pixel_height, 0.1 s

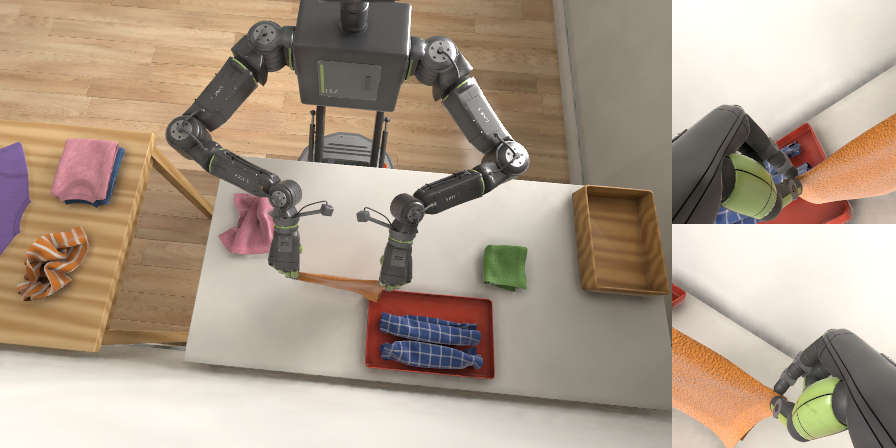R -105 980 167, 5 96 -28, -10 -28 -96, 0, tips 15 41 122, 17 57 124, 7 45 63, -10 43 56, -22 42 51. L 123 978 134, -11 95 -29, 10 30 95, 0, tips 15 -33 124, 17 -47 124, 6 -45 63, -10 -43 56, -22 -42 51. Base. Camera 1125, 0 96 29, 100 0 0

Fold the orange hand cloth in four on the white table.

R297264141496500500500t504525488i504475487m500500500r500499500l501499500 L382277142496500501500t503469486i506530481m500501501r500500500l500500500 B500500500
